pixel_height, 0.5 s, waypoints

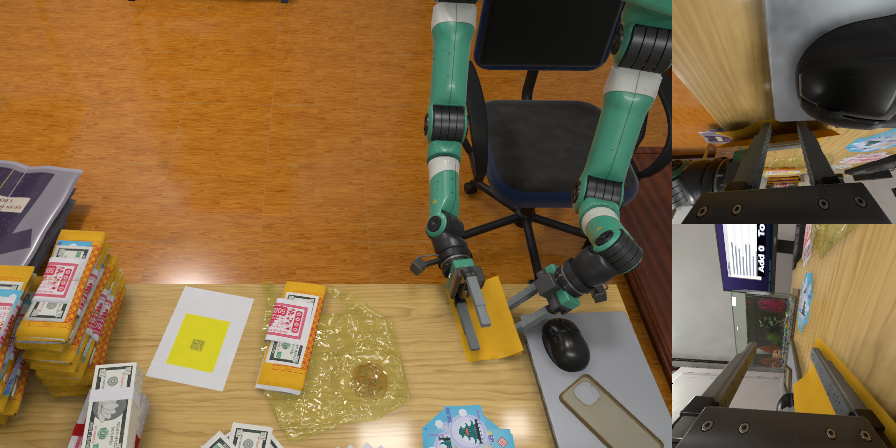R 285 943 545, 14 3 -99, 0 100 3, 80. L 358 983 596, -59 80 -8, 14 0 -99, 38. Base. Camera 998, 2 76 65, 100 -2 0

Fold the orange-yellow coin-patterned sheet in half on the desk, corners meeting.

R493327063500500500501 L507320012500500499499 B500500500
